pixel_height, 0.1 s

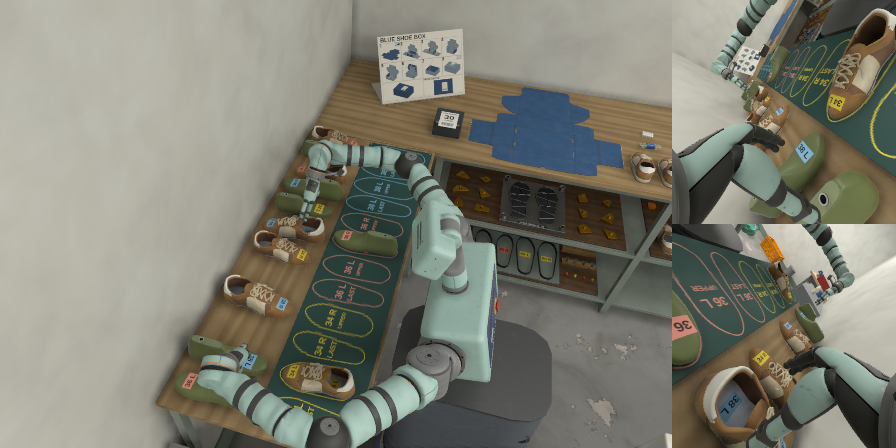R -82 1231 1267, -18 98 5, -29 0 -96, 81, tips 13 -11 103, 18 89 104, 4 89 106. L -243 1229 664, -18 98 8, -32 2 -95, 81, tips 13 8 104, 18 -87 105, 3 -87 105. Base. Camera 1348, 1 72 70, 100 -1 0

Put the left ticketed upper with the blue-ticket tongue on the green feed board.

R297206117501500501500t500499500i500500500m500500500 L221372118499500501500t500499500i500500500m500500500 B500500500
